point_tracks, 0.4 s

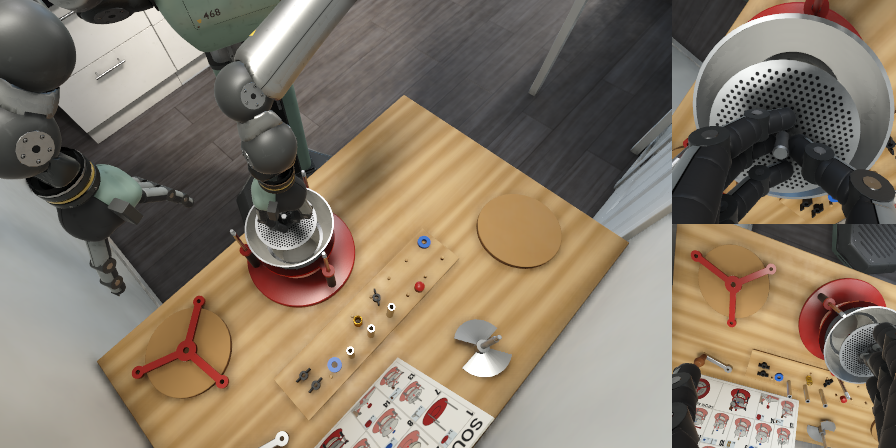R -271 20 555, 8 42 90, 38 -85 36, 126, tips 0 -75 145, 23 74 147, 0 74 147, -23 74 147. L -98 -13 755, -2 41 91, 99 13 -3, 7, tips 0 12 144, 23 -1 144, 0 -13 147, -23 2 144. Base. Camera 873, -7 -43 -90
0: (90.3, 196.5, 0.447)
1: (115.1, 283.6, 0.529)
2: (172.1, 194.8, 0.582)
3: (0.000, -0.075, 0.145)
4: (0.023, 0.074, 0.147)
5: (0.000, 0.074, 0.147)
6: (-0.023, 0.074, 0.147)
10: (277.5, 185.6, 0.645)
11: (291.3, 217.2, 0.754)
12: (277.5, 215.3, 0.755)
13: (0.000, 0.012, 0.144)
14: (0.023, -0.001, 0.144)
15: (0.000, -0.013, 0.147)
16: (-0.023, 0.002, 0.144)
base: (0.000, 0.000, 0.000)

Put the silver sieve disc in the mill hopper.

0: (91.5, 195.6, 0.447)
1: (115.9, 283.0, 0.529)
2: (172.9, 194.3, 0.582)
10: (284.5, 201.2, 0.696)
11: (294.7, 228.7, 0.805)
12: (285.2, 227.4, 0.805)
13: (0.000, 0.005, 0.141)
15: (0.000, 0.000, 0.142)
